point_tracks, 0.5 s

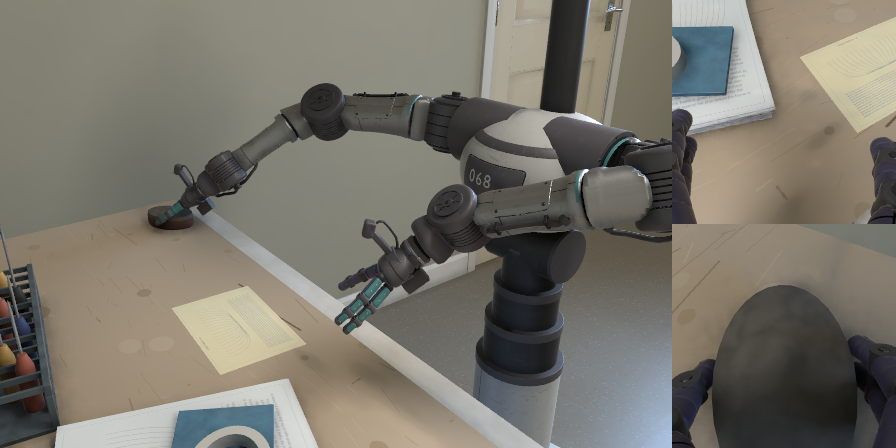R -338 -19 1279, -75 47 47, 30 -39 87, 62, tips 0 -37 96, 8 36 97, -8 36 97. L 12 96 765, -77 59 22, 0 -35 94, 83, tips 0 50 96, 8 -49 97, -8 -49 97. Camera 513, -1 -92 -40
0: (207.4, 183.8, 1.223)
1: (157.9, 221.2, 1.243)
2: (179.5, 206.1, 1.315)
3: (0.000, -0.037, 0.096)
4: (0.008, 0.036, 0.097)
5: (-0.008, 0.036, 0.097)
10: (424.2, 243.8, 0.738)
11: (344.2, 282.8, 0.813)
12: (345.4, 322.6, 0.717)
13: (0.000, 0.050, 0.096)
14: (0.008, -0.049, 0.097)
15: (-0.008, -0.049, 0.097)

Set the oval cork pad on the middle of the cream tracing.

0: (206.8, 179.7, 1.219)
1: (159.9, 215.4, 1.248)
2: (176.5, 204.0, 1.303)
3: (0.000, -0.021, 0.096)
4: (0.008, 0.021, 0.097)
5: (-0.008, 0.021, 0.096)
10: (424.2, 243.9, 0.739)
11: (344.1, 282.9, 0.813)
12: (345.4, 322.7, 0.717)
13: (0.000, 0.049, 0.096)
